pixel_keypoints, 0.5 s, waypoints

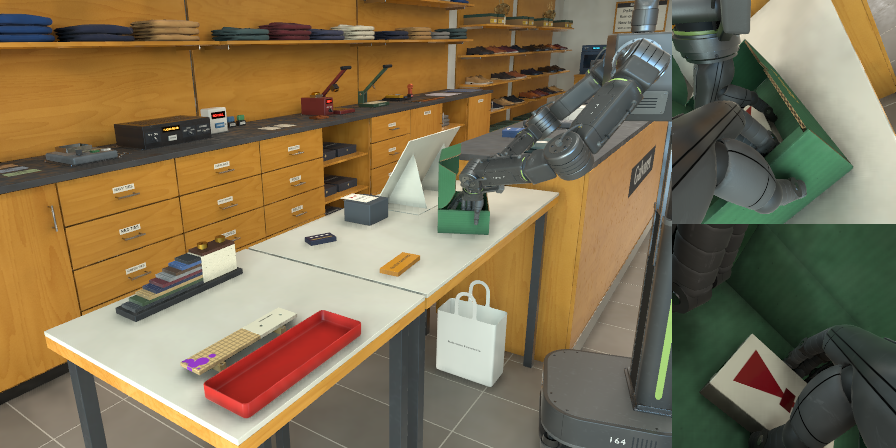R 435 -20 1838, 0 95 31, -99 -5 15, 52, tips 13 6 104, 18 71 105, 3 71 105, -11 71 102, -23 75 92. L 447 -12 1714, 4 94 33, -25 33 -91, 4, tips 13 -28 105, 16 -45 106, 4 -46 105, -10 -46 102, -24 -45 92. Base. Camera 1372, -3 -95 -31

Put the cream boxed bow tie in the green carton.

R628439500638490500613489500t500496500i500503500m500503500r500504500l500503499 L640438500638495503638492498t504463480i499522489m500509495r500503499l501502499 B500500500
